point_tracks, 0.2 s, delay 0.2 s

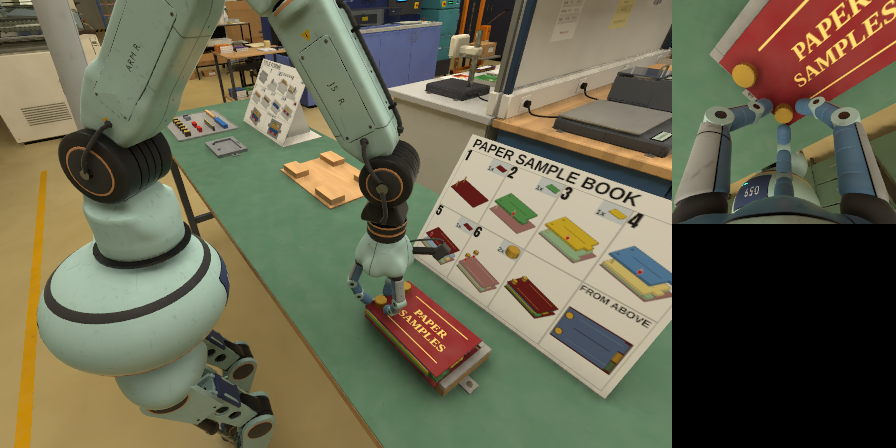R 82 134 604, 3 81 58, -57 49 -66, 31, tips 0 -24 146, 20 12 147, -21 12 146. Base. Camera 527, -2 -82 -58
0: (383.9, 245.9, 0.534)
1: (386.9, 288.3, 0.621)
2: (373.2, 306.4, 0.587)
3: (0.000, -0.024, 0.146)
4: (0.020, 0.012, 0.147)
5: (-0.021, 0.012, 0.146)
base: (0.000, 0.000, 0.000)

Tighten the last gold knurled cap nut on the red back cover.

0: (384.3, 246.4, 0.533)
1: (374.4, 287.3, 0.624)
2: (386.5, 307.7, 0.584)
